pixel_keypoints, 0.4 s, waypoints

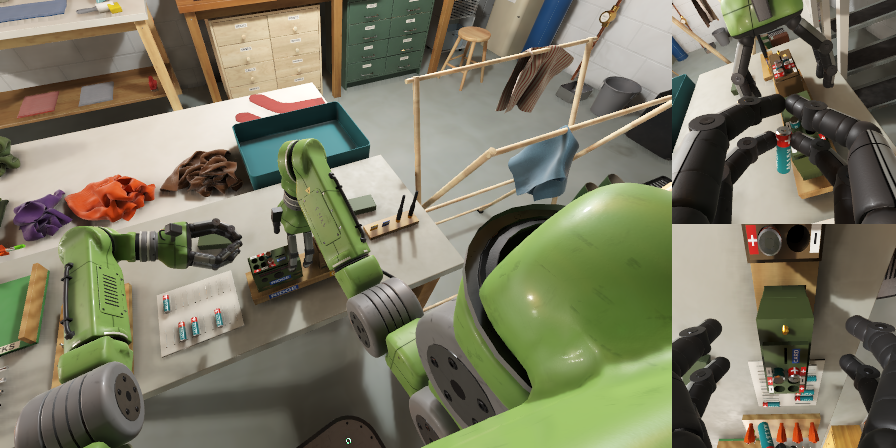R -109 53 761, -19 67 72, 39 72 -57, 100, tips 18 -58 147, 18 58 146, -18 58 146, -18 -58 146. L -224 43 692, 88 -1 48, 20 92 -35, 0, tips 18 8 145, 18 -7 144, -18 -13 146, -18 13 146. Base. Camera 1623, 0 -62 -79

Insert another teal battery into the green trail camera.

R459479499447503502463562496t500500500i500500500m500501500r500500500 L355562520412532505408523508t500499499i500500499m500508497r500492497 B500500500
